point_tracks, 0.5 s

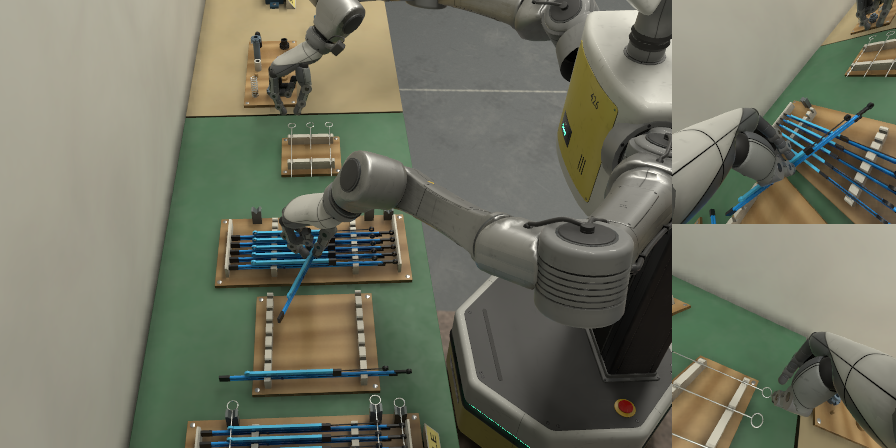R -98 -247 1583, -1 84 55, -100 -2 2, 4, tips 16 36 134, 17 65 136, 7 47 80, -11 43 72. L -41 42 1253, 1 71 70, 92 27 -29, 0, tips 17 -42 135, 26 -59 135, 6 -59 135, -11 -46 60. Base. Camera 1002, 0 -70 -71
0: (287.4, 53.7, 1.517)
1: (294.6, 107.7, 1.583)
2: (283.5, 107.5, 1.583)
3: (0.016, 0.036, 0.134)
4: (0.017, 0.065, 0.136)
5: (0.007, 0.047, 0.080)
6: (-0.011, 0.043, 0.072)
10: (308.2, 195.6, 1.169)
11: (316.2, 249.4, 1.250)
12: (305.3, 246.1, 1.256)
13: (0.017, -0.042, 0.135)
14: (0.026, -0.059, 0.135)
15: (0.006, -0.059, 0.135)
16: (-0.011, -0.046, 0.060)
base: (0.000, 0.000, 0.000)

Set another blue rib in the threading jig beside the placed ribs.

0: (287.4, 53.6, 1.517)
1: (294.6, 107.6, 1.583)
2: (283.6, 107.4, 1.583)
3: (0.016, 0.037, 0.134)
4: (0.016, 0.065, 0.136)
6: (-0.010, 0.044, 0.071)
10: (306.0, 169.5, 1.220)
11: (310.5, 224.6, 1.299)
12: (306.1, 217.3, 1.312)
13: (0.017, -0.054, 0.131)
14: (0.024, -0.053, 0.133)
15: (0.006, -0.053, 0.133)
